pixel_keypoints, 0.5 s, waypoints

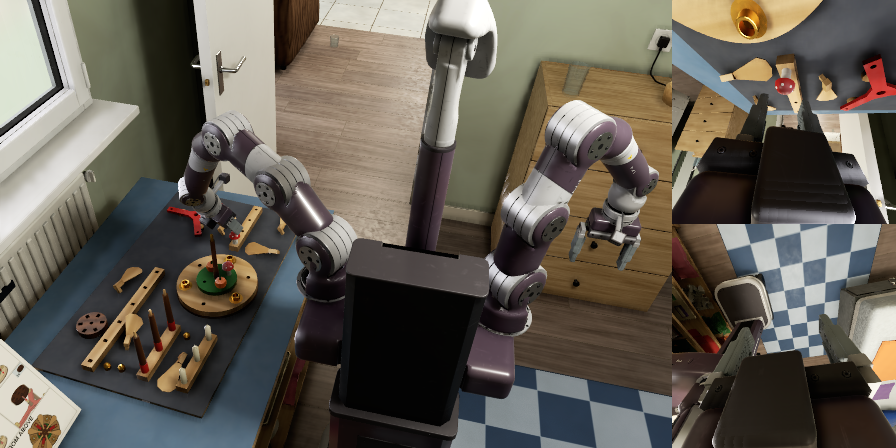R 588 78 1275, -5 76 65, 98 17 -13, 94. L -300 4 1620, 28 39 88, -78 -43 44, 44. Base. Camera 1166, 5 -76 -65

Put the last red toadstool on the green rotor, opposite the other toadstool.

R777489500732543500784557500 L377495519388512518404527518 B500500500
